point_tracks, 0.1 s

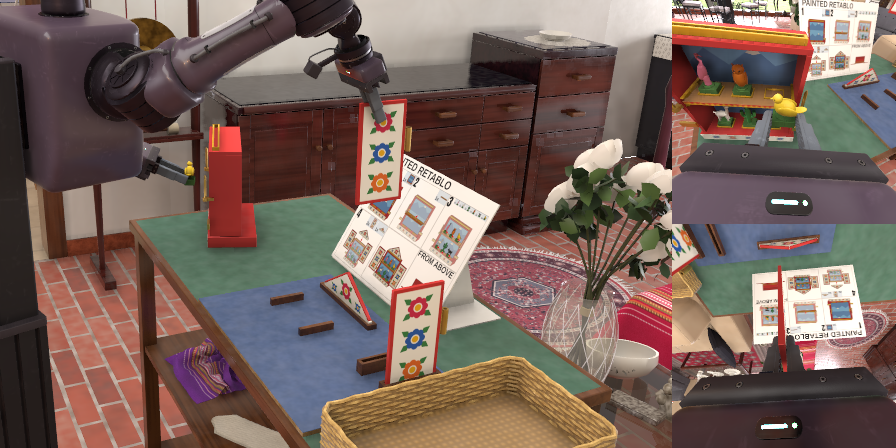R 80 -209 1594, 34 78 52, -46 -34 82, 7. L -369 -116 2005, 89 39 23, 8 37 -93, 33. Base. Camera 825, 4 -93 -37
0: (356.0, 58.6, 1.532)
1: (380.0, 115.7, 1.583)
2: (373.1, 112.4, 1.605)
10: (134.9, 154.7, 1.977)
11: (181.1, 178.4, 1.980)
12: (183.0, 171.5, 2.029)
base: (0.000, 0.000, 0.000)

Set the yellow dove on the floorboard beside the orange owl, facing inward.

0: (356.2, 58.5, 1.532)
1: (379.2, 115.2, 1.586)
2: (374.0, 112.7, 1.602)
10: (139.9, 152.5, 1.988)
11: (186.9, 172.9, 2.011)
12: (187.2, 170.3, 2.029)
